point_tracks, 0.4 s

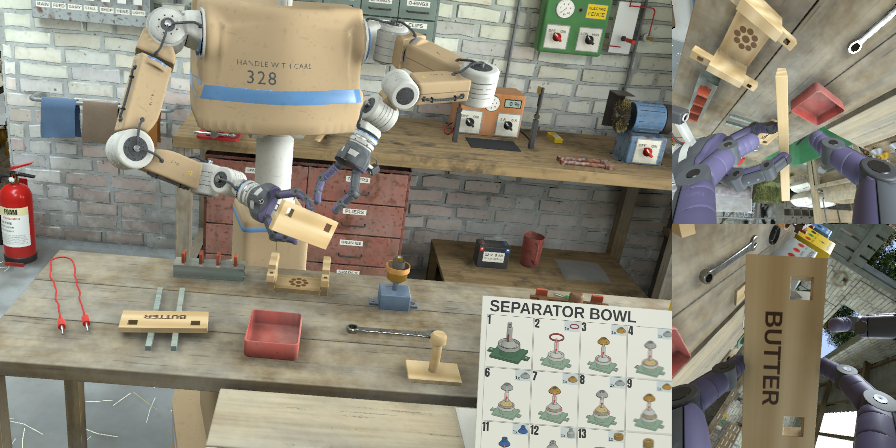R -77 -3 1582, 76 41 -51, 45 -89 -5, 63, tips 0 -42 146, 0 38 146. L -18 -47 1604, -49 87 -3, 65 35 -67, 46, tips 0 32 146, 0 -31 146. Base. Camera 812, 9 -92 -38
0: (262.1, 200.3, 1.643)
1: (291.8, 238.2, 1.584)
2: (308.5, 204.7, 1.580)
3: (0.000, -0.042, 0.146)
4: (0.000, 0.038, 0.146)
10: (353.1, 156.0, 1.607)
11: (336.4, 207.0, 1.582)
12: (317.5, 197.3, 1.626)
13: (0.000, 0.032, 0.146)
14: (0.000, -0.031, 0.146)
base: (0.000, 0.000, 0.000)

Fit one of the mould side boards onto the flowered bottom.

0: (263.9, 200.1, 1.644)
1: (295.2, 234.7, 1.583)
2: (309.0, 206.9, 1.581)
3: (0.000, -0.018, 0.141)
4: (0.000, 0.003, 0.137)
10: (352.4, 156.1, 1.607)
11: (335.7, 207.2, 1.582)
12: (316.8, 197.5, 1.626)
14: (0.000, -0.032, 0.146)
